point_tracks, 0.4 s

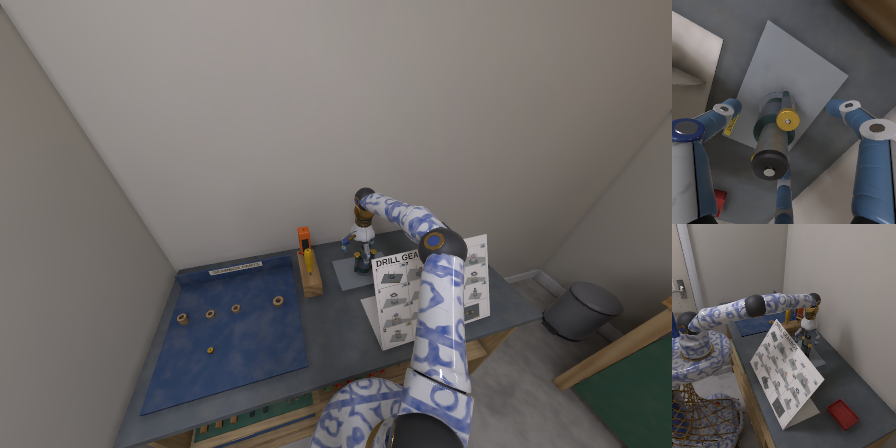R 98 114 899, 0 79 61, -26 -59 76, 105, tips 0 -61 147, 52 30 147, -52 30 147. Base. Camera 754, 0 -79 -61
0: (361.7, 228.2, 0.826)
1: (365.0, 262.7, 0.852)
2: (354.4, 241.2, 0.947)
3: (0.000, -0.061, 0.147)
4: (0.052, 0.030, 0.147)
5: (-0.052, 0.030, 0.147)
base: (0.000, 0.000, 0.000)

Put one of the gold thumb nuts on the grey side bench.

0: (360.1, 228.7, 0.824)
1: (364.7, 260.0, 0.863)
2: (351.7, 244.5, 0.931)
3: (0.000, -0.048, 0.147)
4: (0.039, 0.022, 0.146)
5: (-0.038, 0.022, 0.146)
